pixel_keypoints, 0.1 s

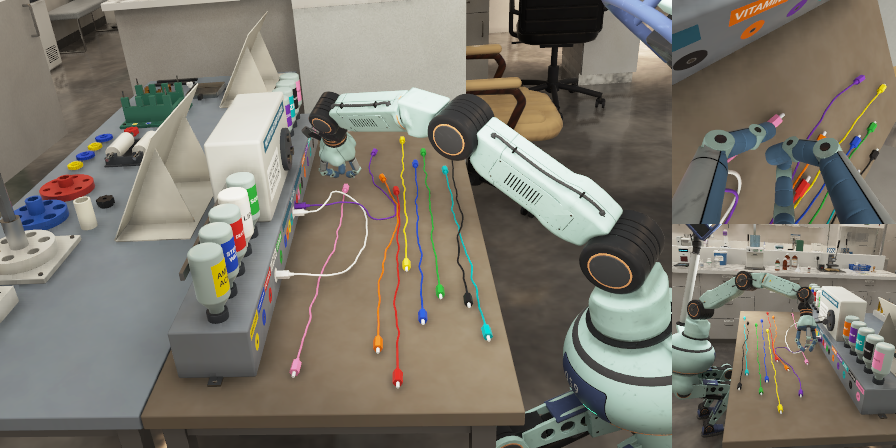R 17 -140 1748, 13 44 89, 88 -47 10, 17, tips 0 -19 146, -10 -5 127, -16 9 147. Base. Camera 767, -9 -88 -47

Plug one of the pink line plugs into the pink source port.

R500388505501428505511421504t500500500i500500500m500500500 B500500500
